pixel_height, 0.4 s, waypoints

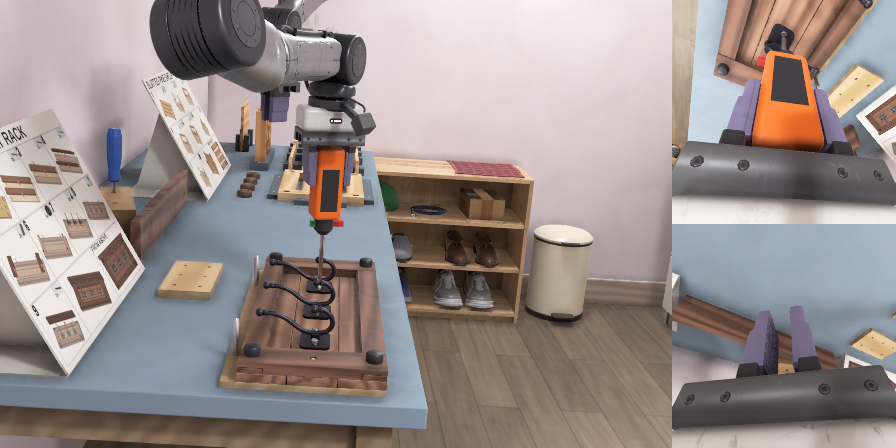R -110 233 1722, 0 100 0, 64 0 -77, 15. L 2 257 1263, -1 100 0, -96 -1 -28, 42. Base. Camera 462, 2 25 97, 100 -6 0

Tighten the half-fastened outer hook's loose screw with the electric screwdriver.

R273114229 L326178201500500499490 B500500500
